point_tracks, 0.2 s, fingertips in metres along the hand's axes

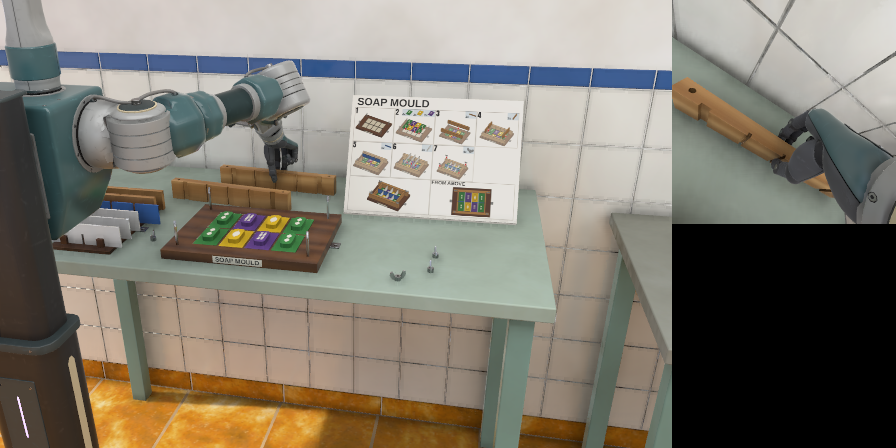R -160 -134 1813, 1 91 41, 29 -40 87, 23, tips 15 27 124, 23 64 126, 7 65 126, -10 41 66, -21 39 59. Base. Camera 669, -1 -91 -42
0: (274.3, 131.1, 1.763)
1: (273.4, 176.3, 1.794)
2: (279.2, 171.1, 1.831)
3 thumb: (0.015, 0.027, 0.124)
4 index: (0.023, 0.064, 0.126)
5 middle: (0.007, 0.065, 0.126)
6 ring: (-0.010, 0.041, 0.066)
7 little: (-0.021, 0.039, 0.059)
base: (0.000, 0.000, 0.000)

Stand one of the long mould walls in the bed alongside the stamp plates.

0: (274.3, 131.2, 1.763)
1: (273.7, 176.2, 1.795)
2: (279.0, 171.4, 1.829)
3 thumb: (0.015, 0.028, 0.124)
4 index: (0.023, 0.062, 0.126)
5 middle: (0.007, 0.063, 0.126)
